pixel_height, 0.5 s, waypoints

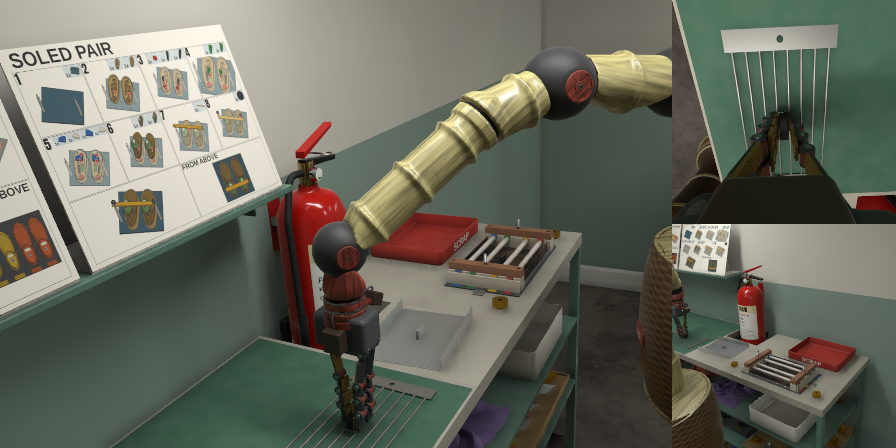R -28 616 887, -1 100 0, -85 0 53, 17. Base. Camera 645, -3 32 95, 100 9 0

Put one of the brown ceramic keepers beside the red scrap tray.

R354409028500500500511 B500500500
